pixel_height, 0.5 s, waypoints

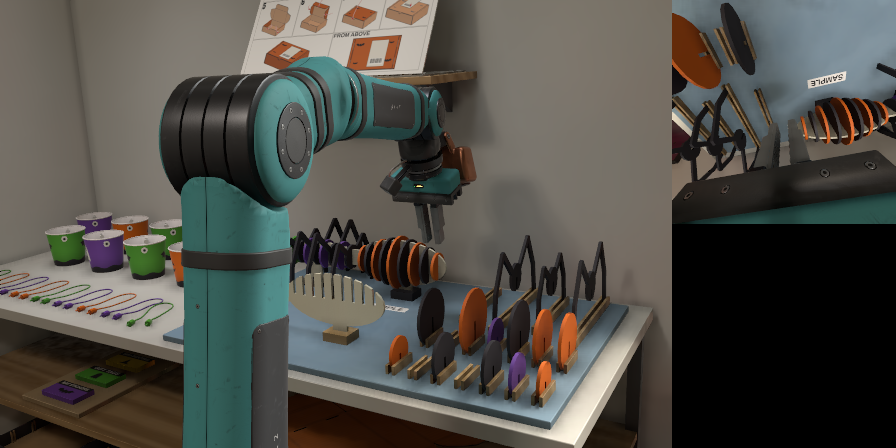R 153 308 1215, 14 97 22, -84 0 54, 13. Camera 475, -1 22 97, 100 6 0

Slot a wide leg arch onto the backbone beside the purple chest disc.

R511245144500500499500
